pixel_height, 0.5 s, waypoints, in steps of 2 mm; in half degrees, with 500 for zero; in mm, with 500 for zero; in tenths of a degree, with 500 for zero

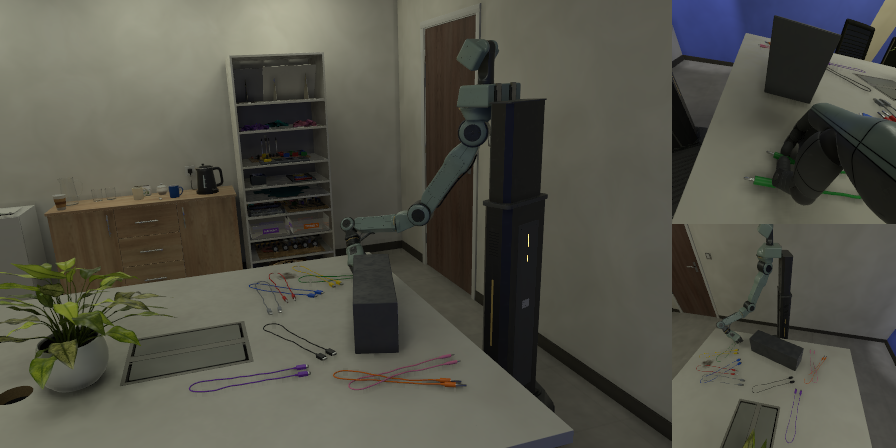R 100 825 2123, 35 93 -7, -22 1 -98, 0, tips 23 43 129, 25 65 131, 8 53 78, -13 50 70. Base. Camera 1574, -1 26 97, 100 5 0

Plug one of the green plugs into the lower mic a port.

R367278374500500500500t500512495i502489493m500501498r499503498 B500500500
